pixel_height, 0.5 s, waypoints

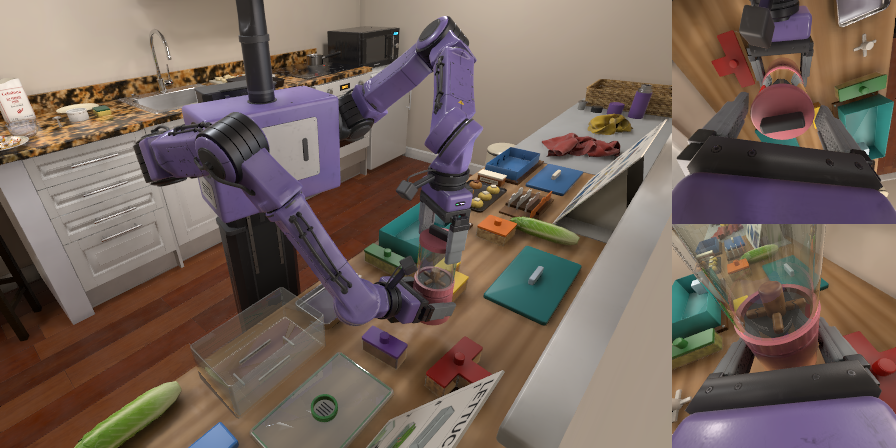R 186 558 617, 79 38 48, 52 0 -86, 83. L 185 421 618, -1 100 0, -28 0 96, 94. Base. Camera 652, -2 52 85, 100 3 0

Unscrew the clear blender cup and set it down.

R431295095500500500481 L438240231500628500500
